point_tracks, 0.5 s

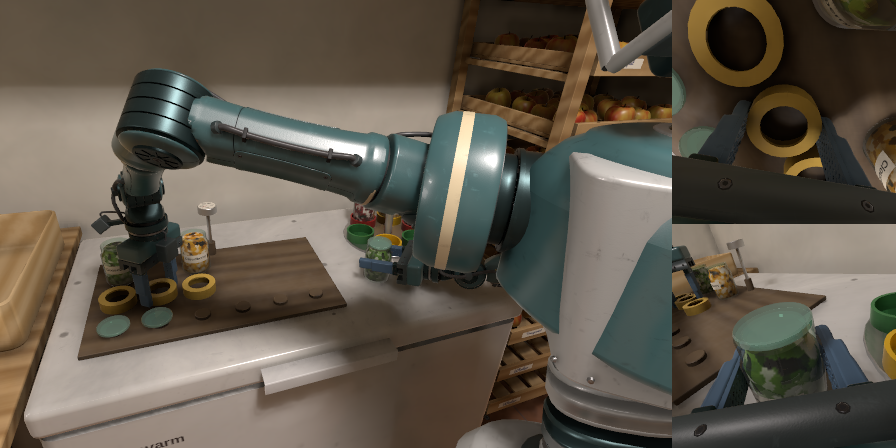R 74 68 884, -92 -12 36, 38 -40 83, 57. L -337 124 777, -4 89 46, 31 -42 85, 60. Base. Camera 506, 5 -89 -45
0: (424.6, 262.9, 0.840)
1: (363.3, 263.2, 0.852)
2: (374.3, 246.5, 0.916)
10: (148.1, 232.9, 0.723)
11: (172.2, 276.9, 0.811)
12: (143.5, 300.4, 0.743)
base: (0.000, 0.000, 0.000)

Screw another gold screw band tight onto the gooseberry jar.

0: (424.5, 263.0, 0.840)
1: (364.0, 262.1, 0.856)
2: (373.6, 247.6, 0.912)
10: (174.1, 197.9, 0.705)
11: (193.0, 247.7, 0.791)
12: (171.4, 266.9, 0.729)
